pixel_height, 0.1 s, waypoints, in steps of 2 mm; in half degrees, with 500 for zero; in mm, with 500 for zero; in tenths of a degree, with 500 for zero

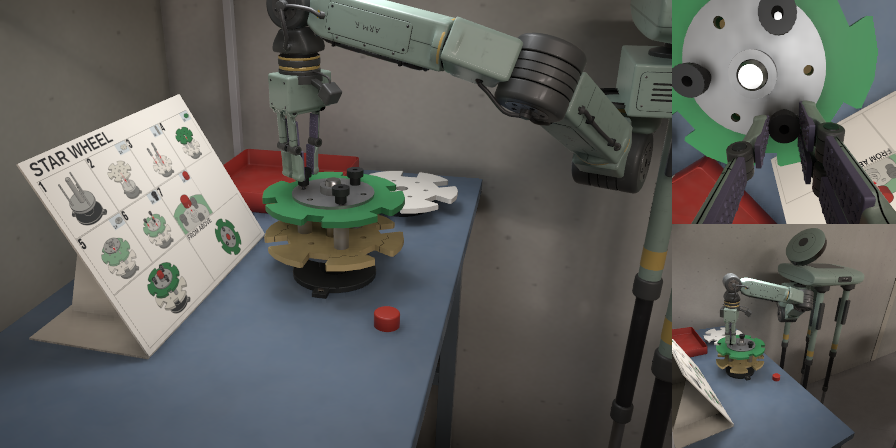R -57 332 1024, 0 100 0, -76 0 -65, 25. Base. Camera 1380, -1 39 92, 100 1 0

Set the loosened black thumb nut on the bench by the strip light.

R302164524500487500494
